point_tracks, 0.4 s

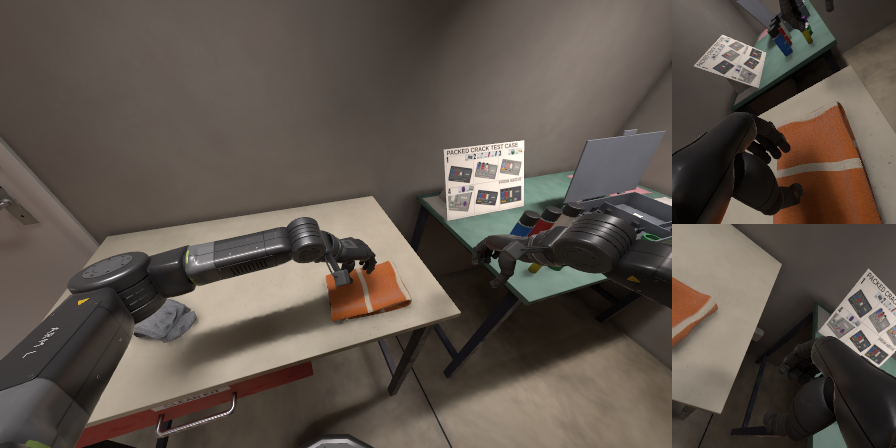R 366 115 546, 0 77 63, -11 -63 77, 50, tips 15 14 124, 21 79 126, 4 79 125, -12 80 122, -28 82 110. L 62 134 598, 13 72 68, -85 44 -30, 40, tips 15 -19 124, 21 -75 125, 4 -74 125, -12 -75 122, -28 -76 109. Base. Camera 713, 0 -78 -63
0: (509.5, 233.6, 0.470)
1: (494.5, 282.2, 0.519)
2: (476.6, 259.5, 0.572)
3: (0.015, 0.014, 0.124)
4: (0.021, 0.079, 0.126)
5: (0.004, 0.079, 0.125)
6: (-0.012, 0.080, 0.122)
7: (-0.028, 0.082, 0.110)
10: (354.8, 243.8, 0.516)
11: (348.7, 279.0, 0.590)
12: (367.1, 267.6, 0.607)
13: (0.015, -0.019, 0.124)
14: (0.021, -0.075, 0.125)
15: (0.004, -0.074, 0.125)
16: (-0.012, -0.075, 0.122)
17: (-0.028, -0.076, 0.109)
base: (0.000, 0.000, 0.000)

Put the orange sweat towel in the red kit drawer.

0: (509.3, 233.6, 0.470)
1: (494.4, 282.2, 0.519)
2: (476.5, 259.4, 0.573)
3: (0.015, 0.014, 0.125)
7: (-0.028, 0.082, 0.109)
10: (314.7, 255.3, 0.494)
11: (317.8, 288.4, 0.572)
12: (333.3, 271.3, 0.596)
13: (0.015, -0.019, 0.125)
